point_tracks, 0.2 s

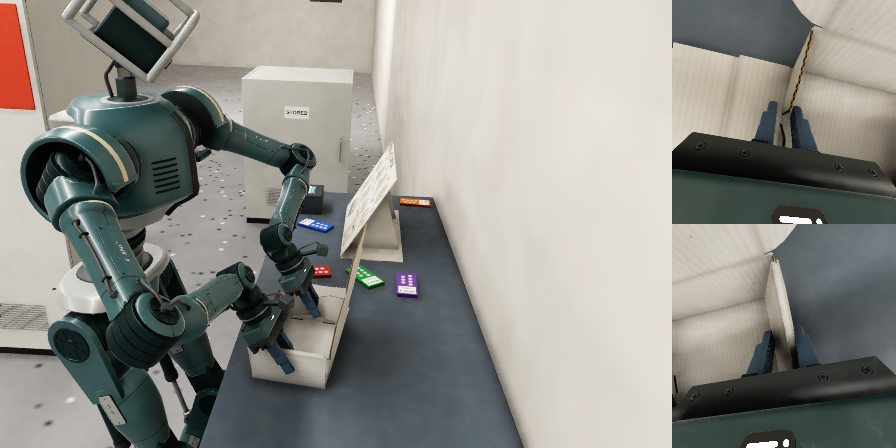R -95 284 1103, 49 83 27, -19 40 -90, 27. L -47 210 1313, 45 85 26, -19 38 -90, 20. Base. Camera 753, 4 -92 -40
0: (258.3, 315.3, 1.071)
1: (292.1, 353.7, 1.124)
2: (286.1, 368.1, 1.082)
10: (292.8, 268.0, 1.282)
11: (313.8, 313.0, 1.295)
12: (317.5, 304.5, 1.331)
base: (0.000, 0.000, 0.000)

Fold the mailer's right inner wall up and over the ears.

0: (258.5, 319.6, 1.071)
1: (290.6, 360.7, 1.118)
2: (285.6, 372.1, 1.083)
10: (293.0, 268.1, 1.281)
11: (314.0, 313.1, 1.295)
12: (317.7, 304.6, 1.331)
